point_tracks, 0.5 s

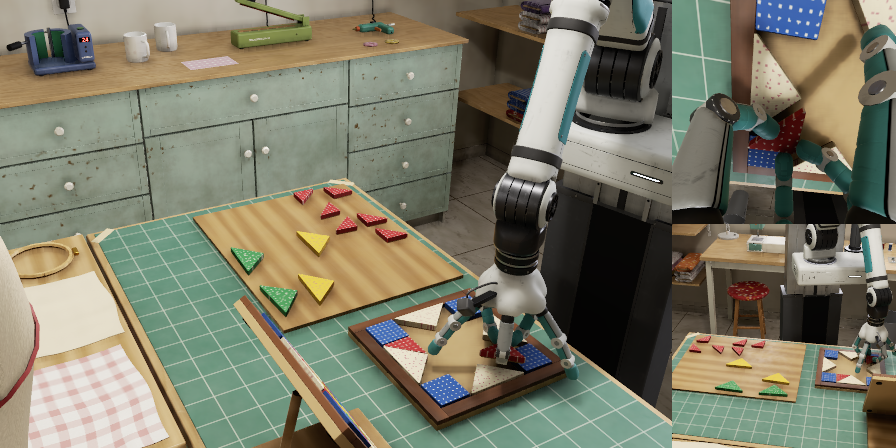R 253 190 1105, -1 88 47, 28 -45 85, 25, tips 0 -20 133, 100 -33 139, 12 16 133, -12 17 133, -100 -32 139. Base. Camera 727, 1 -88 -47
0: (511.8, 281.4, 1.049)
1: (500.9, 357.5, 1.086)
2: (503.3, 339.8, 1.124)
3: (0.000, -0.020, 0.133)
4: (0.100, -0.033, 0.139)
5: (0.012, 0.016, 0.133)
6: (-0.012, 0.017, 0.133)
7: (-0.100, -0.032, 0.139)
base: (0.000, 0.000, 0.000)

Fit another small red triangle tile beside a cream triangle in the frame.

0: (510.5, 289.7, 1.055)
1: (499.8, 364.5, 1.093)
2: (502.1, 347.9, 1.129)
3: (0.000, -0.019, 0.132)
4: (0.106, -0.034, 0.135)
5: (0.010, 0.015, 0.132)
6: (-0.011, 0.015, 0.132)
7: (-0.104, -0.034, 0.136)
